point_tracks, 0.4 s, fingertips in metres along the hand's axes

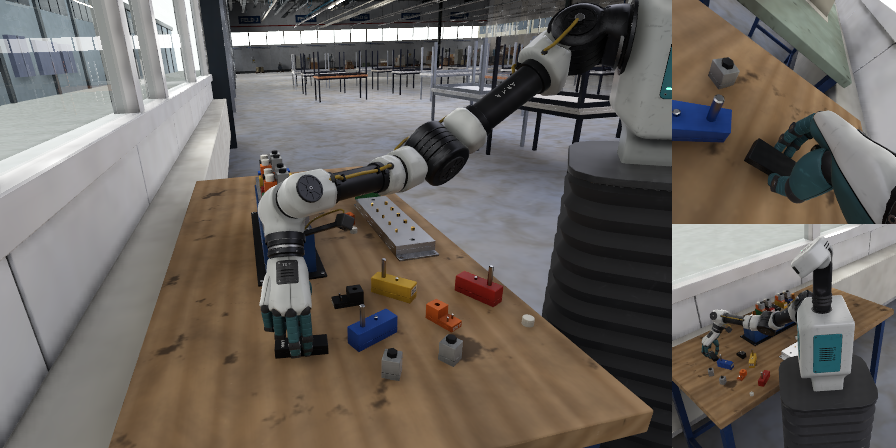R -57 190 677, 4 93 38, 9 37 -92, 26, tips 15 26 125, 24 67 126, 6 67 126, -10 40 66, -22 39 60. Base. Camera 1327, -4 -93 -37
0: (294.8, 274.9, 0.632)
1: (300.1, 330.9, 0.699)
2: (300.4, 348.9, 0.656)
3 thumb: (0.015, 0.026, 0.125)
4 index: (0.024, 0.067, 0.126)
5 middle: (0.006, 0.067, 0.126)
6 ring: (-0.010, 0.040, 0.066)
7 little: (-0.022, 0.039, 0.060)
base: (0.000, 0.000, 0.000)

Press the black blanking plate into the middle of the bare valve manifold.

0: (293.8, 267.3, 0.629)
1: (299.1, 327.8, 0.687)
2: (299.0, 338.7, 0.660)
3 thumb: (0.020, 0.069, 0.103)
4 index: (0.020, 0.043, 0.116)
5 middle: (0.005, 0.045, 0.115)
6 ring: (-0.010, 0.040, 0.061)
7 little: (-0.020, 0.039, 0.054)
